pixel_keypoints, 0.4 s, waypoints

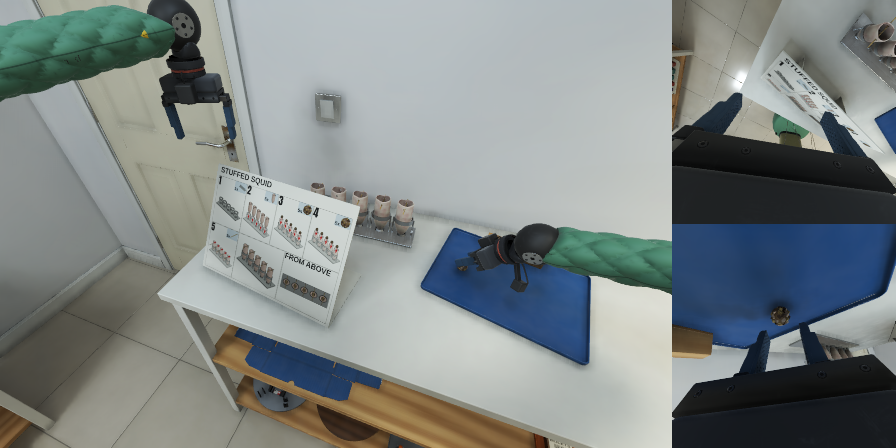R 361 97 815, -33 26 91, -85 33 -40, 42. L -298 -209 677, 0 78 63, 100 0 0, 110. Base. Camera 641, 0 -77 -63

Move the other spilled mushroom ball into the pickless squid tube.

R663552528632554522620567524 L354278500 B500500500
